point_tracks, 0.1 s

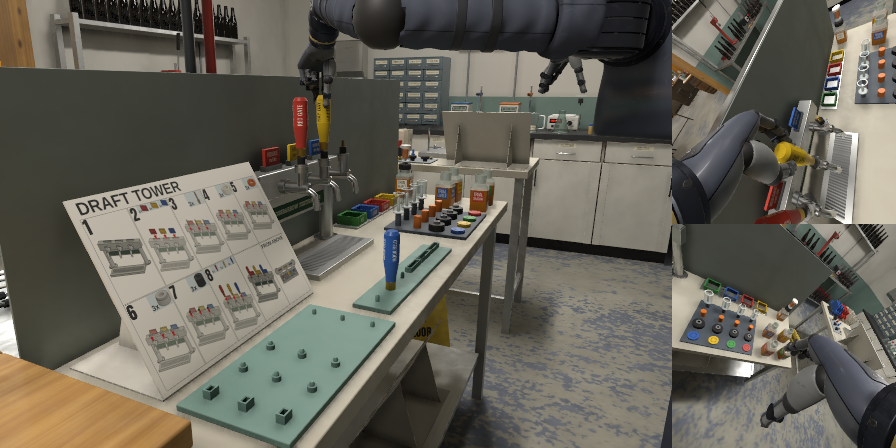R 632 -378 1421, 0 97 26, -65 -20 73, 96, tips 15 -12 123, 21 106 124, 4 106 125, -13 107 122, -28 104 102. L -28 -284 1181, 1 97 23, 27 22 -94, 25, tips 15 -26 124, 24 -66 125, 6 -66 125, -10 -41 57, -22 -41 52. Base. Camera 1233, 0 -97 -26
0: (566.1, 42.4, 1.389)
1: (582.1, 87.9, 1.378)
2: (541.5, 87.9, 1.463)
3: (0.015, -0.012, 0.123)
4: (0.021, 0.106, 0.124)
5: (0.004, 0.106, 0.125)
6: (-0.013, 0.107, 0.122)
7: (-0.028, 0.104, 0.102)
10: (322.1, 46.6, 1.154)
11: (325.3, 100.9, 1.160)
12: (320.6, 101.0, 1.202)
13: (0.015, -0.026, 0.124)
14: (0.024, -0.066, 0.125)
15: (0.006, -0.066, 0.125)
16: (-0.010, -0.041, 0.057)
17: (-0.022, -0.041, 0.052)
base: (0.000, 0.000, 0.000)

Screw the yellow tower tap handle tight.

0: (565.9, 42.6, 1.391)
1: (581.9, 87.9, 1.379)
2: (541.3, 87.9, 1.464)
10: (322.4, 47.2, 1.155)
11: (321.7, 101.4, 1.169)
12: (324.0, 101.4, 1.197)
13: (0.015, -0.041, 0.121)
14: (0.023, -0.059, 0.123)
15: (0.006, -0.059, 0.123)
17: (-0.021, -0.041, 0.052)
